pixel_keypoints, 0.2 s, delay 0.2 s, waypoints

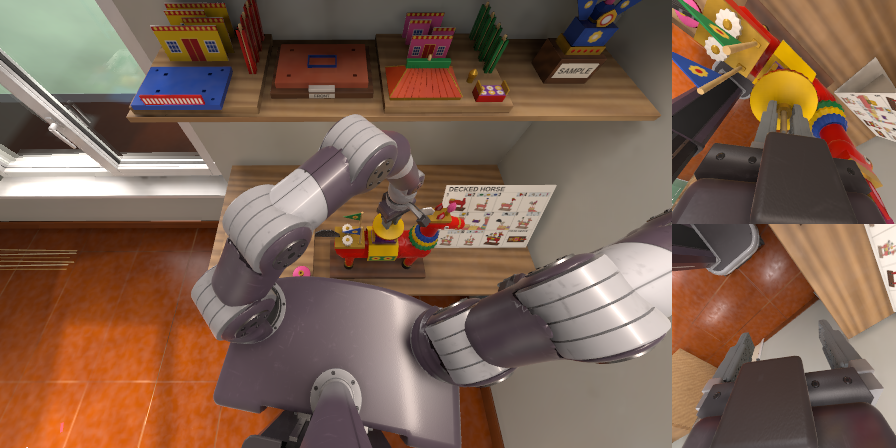R 464 221 730, 1 44 90, 51 -77 38, 94. L 169 -6 807, 1 45 89, 86 -45 22, 21. Base. Camera 1072, 0 -46 -89

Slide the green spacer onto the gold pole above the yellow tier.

R689602500 L560465501559490502546501499 B500500501
